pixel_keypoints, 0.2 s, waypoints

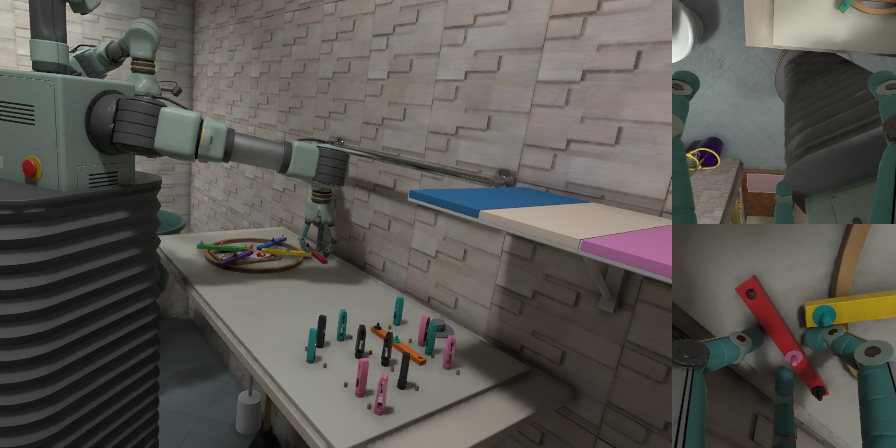R -53 78 1327, -8 95 29, -83 -23 52, 40, tips 0 -28 146, 24 14 146, -24 14 147. L -518 -247 1211, -10 96 25, 93 18 -33, 142, tips 0 82 147, 71 -41 147, -71 -41 147. Base. Camera 1279, 10 -96 -25

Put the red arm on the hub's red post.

R485481502488543502474536499t500499500i500500500m500500500 L308292500332367500285356500 B500500500
